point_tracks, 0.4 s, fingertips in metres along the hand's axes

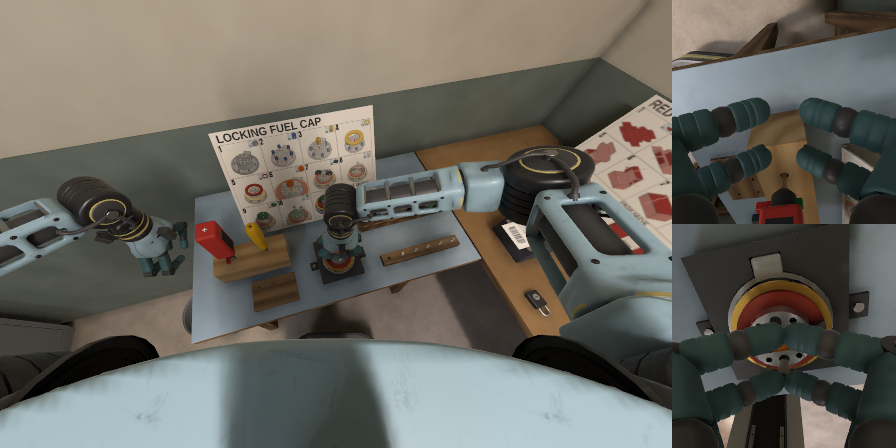R 10 78 629, 0 50 86, 100 -9 5, 0, tips 19 -7 108, 19 7 108, -19 7 109, -19 -8 109. L -381 76 556, 0 50 87, -9 -86 50, 16, tips 19 16 109, 19 -16 109, -19 -16 109, -19 16 109. Base. Head 0 60. Camera 635, 0 -50 -87
0: (339.2, 230.7, 0.525)
1: (334.9, 251.8, 0.628)
2: (342.2, 251.1, 0.629)
3 thumb: (0.019, -0.007, 0.108)
4 index: (0.019, 0.007, 0.108)
5 middle: (-0.019, 0.007, 0.109)
6 ring: (-0.019, -0.008, 0.109)
10: (141.6, 231.2, 0.452)
11: (179.7, 247.6, 0.565)
12: (175.9, 261.4, 0.547)
13 thumb: (0.019, 0.016, 0.109)
14 index: (0.019, -0.016, 0.109)
15 middle: (-0.019, -0.016, 0.109)
16 ring: (-0.019, 0.016, 0.109)
base: (0.000, 0.000, 0.000)
head: (-0.001, 1.046)

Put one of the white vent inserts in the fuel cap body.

0: (339.1, 230.6, 0.534)
1: (335.0, 252.8, 0.635)
2: (342.2, 252.1, 0.636)
3 thumb: (0.019, -0.006, 0.107)
4 index: (0.019, 0.006, 0.107)
5 middle: (-0.019, 0.006, 0.108)
6 ring: (-0.019, -0.006, 0.108)
10: (141.7, 231.2, 0.452)
11: (179.7, 247.6, 0.565)
12: (176.0, 261.3, 0.547)
16 ring: (-0.019, 0.017, 0.109)
